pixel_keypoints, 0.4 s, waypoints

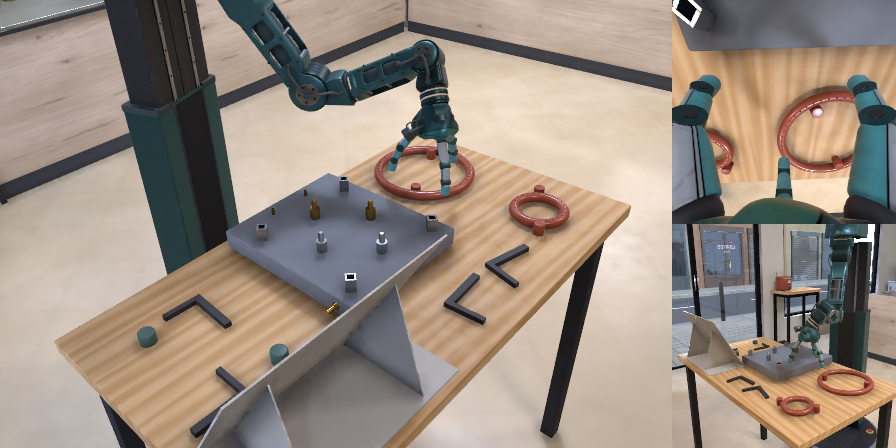R 210 -119 1374, 0 83 56, -26 -55 80, 148, tips 0 -84 152, 73 42 153, -73 42 153. Base. Camera 809, -5 -82 -57

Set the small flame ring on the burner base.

R597345501607447501579393501t500500500i500499500m500499500 B585509618
